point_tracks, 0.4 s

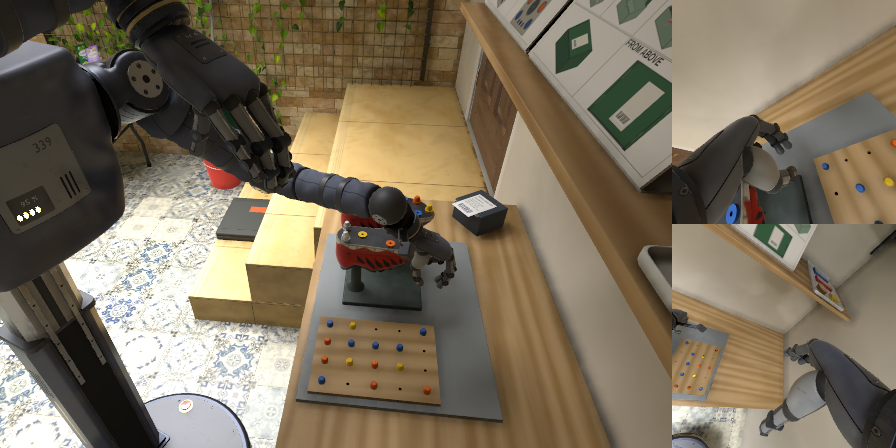R -106 -72 469, 0 79 61, 89 28 -35, 96, tips 15 -12 123, 21 106 124, 4 106 125, -13 107 122, -28 104 102. L 204 123 930, 0 79 62, -100 4 -5, 25, tips 15 -27 124, 24 -67 125, 6 -67 125, -10 -40 66, -21 -39 60. Base. Camera 843, 0 -79 -61
0: (220.6, 41.9, 0.395)
1: (196.8, 145.9, 0.489)
2: (283.5, 169.5, 0.448)
3: (0.015, -0.012, 0.123)
4: (0.021, 0.106, 0.124)
5: (0.004, 0.106, 0.125)
6: (-0.013, 0.107, 0.122)
7: (-0.028, 0.104, 0.102)
10: (437.1, 237.4, 0.856)
11: (418.7, 280.3, 0.929)
12: (439.3, 279.3, 0.932)
13: (0.015, -0.027, 0.124)
14: (0.024, -0.067, 0.125)
15: (0.006, -0.067, 0.125)
16: (-0.010, -0.040, 0.066)
17: (-0.021, -0.039, 0.060)
base: (0.000, 0.000, 0.000)

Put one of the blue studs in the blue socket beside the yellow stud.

0: (220.4, 41.9, 0.395)
1: (196.7, 145.8, 0.489)
2: (283.4, 169.5, 0.448)
10: (432.9, 274.2, 0.895)
11: (415.5, 312.4, 0.968)
12: (435.8, 312.0, 0.969)
13: (0.015, -0.026, 0.124)
14: (0.024, -0.067, 0.126)
